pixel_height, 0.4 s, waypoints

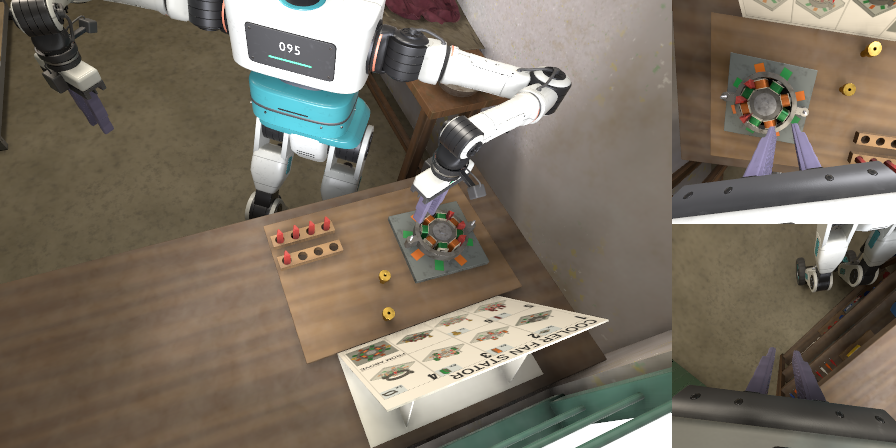R -493 708 678, 0 100 0, 84 0 -54, 32. L 271 782 515, 1 100 1, -80 1 -60, 30. Base. Camera 900, 6 85 52, 100 -8 0

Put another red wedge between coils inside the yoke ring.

R099122191500500500500 L377223111500575501500 B500500500
